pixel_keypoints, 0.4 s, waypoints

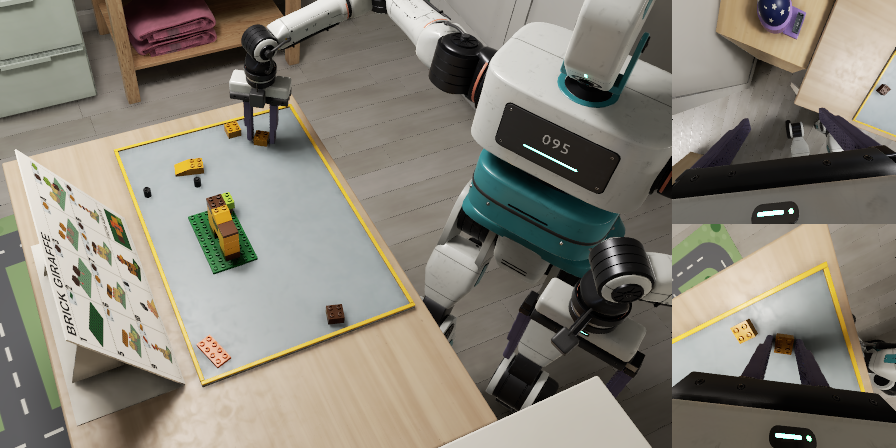R -174 -208 1670, -7 64 77, 99 15 -4, 42. L 314 216 1025, -6 63 77, -81 -48 33, 128. Base. Camera 1193, 6 -63 -77

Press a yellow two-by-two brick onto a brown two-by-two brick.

R425307500417365500433368501 B500500500
